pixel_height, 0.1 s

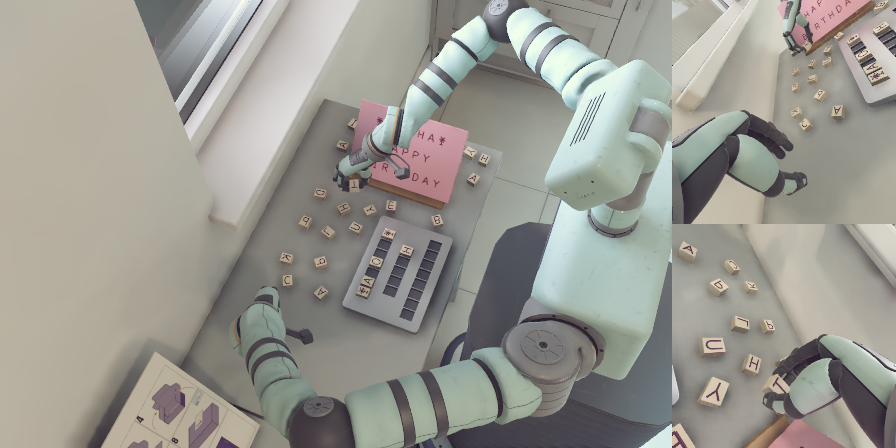R -40 1349 849, 0 100 0, -100 0 -10, 17, tips 13 23 104, 18 53 105, 3 53 105. L -191 1286 523, 0 100 0, 12 0 -99, 29, tips 13 -19 105, 18 -60 106, 3 -60 105. Base. Camera 1403, -5 87 49, 100 6 0

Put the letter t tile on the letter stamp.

R358190058500461499485t501504499i500497499m500499500 L274315117t500500500i500500500m500499500 B500500500
